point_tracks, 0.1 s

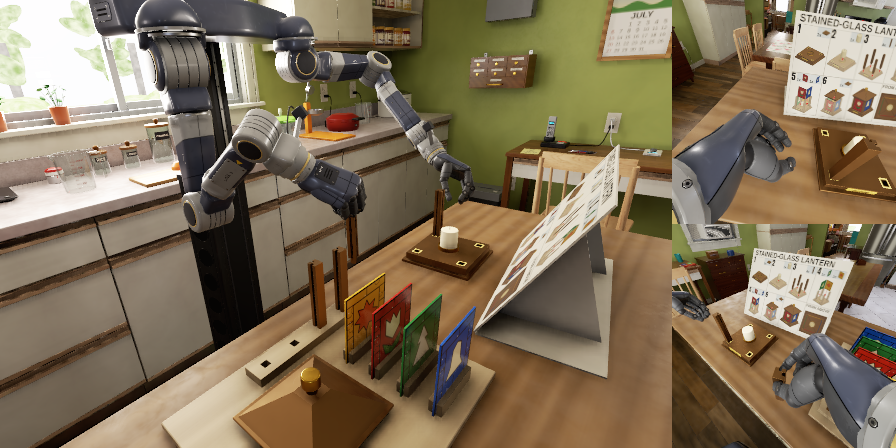R 30 -32 745, 25 55 80, 92 11 -37, 4, tips 15 31 124, 16 58 125, 6 44 69, -9 40 62, -18 35 59. L 330 -76 1024, -16 94 -31, -96 -7 27, 16, tips 15 -31 124, 21 -62 126, 4 -62 125, -12 -63 122, -28 -65 109. Base. Camera 439, -5 -92 -39
0: (335.1, 167.3, 0.649)
1: (344.3, 206.7, 0.749)
2: (355.8, 207.9, 0.740)
3: (0.015, 0.031, 0.124)
4: (0.016, 0.058, 0.125)
5: (0.006, 0.044, 0.069)
6: (-0.009, 0.040, 0.062)
7: (-0.018, 0.035, 0.059)
10: (456.8, 157.4, 1.062)
11: (447.6, 195.2, 1.029)
12: (461.2, 195.9, 1.019)
13: (0.015, -0.031, 0.124)
14: (0.021, -0.062, 0.126)
15: (0.004, -0.062, 0.125)
16: (-0.012, -0.063, 0.122)
17: (-0.028, -0.065, 0.109)
base: (0.000, 0.000, 0.000)

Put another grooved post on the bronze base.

0: (350.8, 164.9, 0.657)
1: (353.4, 204.3, 0.758)
2: (363.0, 204.7, 0.754)
3: (0.019, 0.059, 0.113)
4: (0.021, 0.033, 0.113)
6: (-0.010, 0.040, 0.061)
7: (-0.018, 0.036, 0.059)
10: (456.7, 157.3, 1.062)
11: (447.6, 195.2, 1.029)
12: (461.1, 195.9, 1.019)
